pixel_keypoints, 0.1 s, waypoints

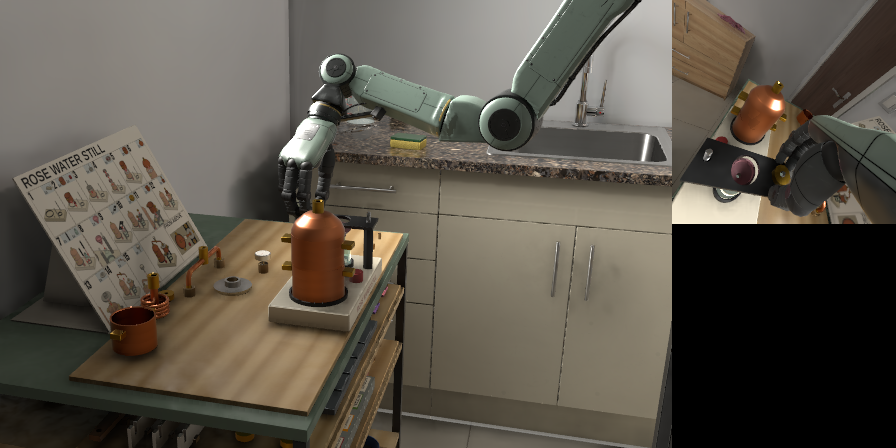R -47 -32 1555, -1 94 34, -55 28 -79, 33, tips 19 30 149, 31 83 150, 8 82 150, -13 48 79. Base. Camera 1504, 1 -94 -33

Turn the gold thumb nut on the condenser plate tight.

R474382500476468499472478501t500506500i500493500m500494500r500500500 B500500500
